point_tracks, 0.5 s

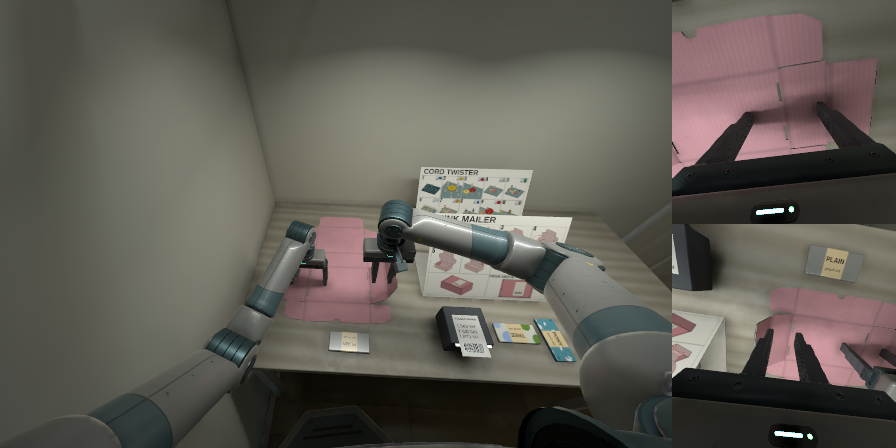R 139 164 744, 2 67 74, -100 -2 5, 36. L -99 207 890, 0 68 73, -100 -4 4, 110. Base. Camera 806, 0 -68 -73
0: (386.2, 254.1, 0.655)
1: (390.1, 277.5, 0.742)
2: (371.5, 276.8, 0.745)
10: (304.5, 261.2, 0.802)
11: (289.8, 279.2, 0.893)
12: (325.4, 280.9, 0.888)
base: (0.000, 0.000, 0.000)

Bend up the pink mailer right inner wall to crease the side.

0: (407.1, 283.8, 0.685)
1: (407.8, 303.3, 0.772)
2: (390.0, 302.5, 0.774)
10: (305.3, 265.4, 0.819)
11: (290.5, 282.6, 0.909)
12: (325.6, 284.3, 0.904)
